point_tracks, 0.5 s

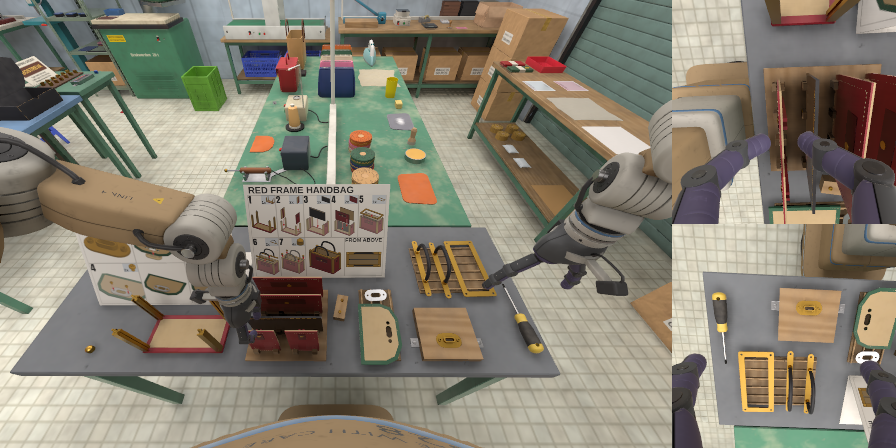R 361 111 480, 0 67 75, -100 0 0, 126, tips 0 -74 146, 0 74 147. L -179 219 563, 0 67 74, 0 -74 67, 22, tips 0 20 146, 0 -19 147. Base. Head 0 48. Camera 734, 0 -67 -74
0: (571.9, 243.6, 0.391)
1: (566.7, 282.3, 0.480)
2: (488.8, 282.5, 0.480)
3: (0.000, -0.074, 0.146)
4: (0.000, 0.074, 0.147)
10: (238.5, 298.1, 0.474)
11: (255.6, 313.3, 0.577)
12: (251.5, 332.7, 0.549)
13: (0.000, 0.020, 0.146)
14: (0.000, -0.019, 0.147)
base: (0.000, 0.000, 0.000)
head: (-0.001, 0.837)

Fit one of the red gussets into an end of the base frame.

0: (571.8, 243.6, 0.391)
1: (566.7, 282.3, 0.480)
2: (488.7, 282.5, 0.480)
10: (243.4, 309.3, 0.508)
11: (259.2, 321.3, 0.612)
12: (255.5, 340.2, 0.583)
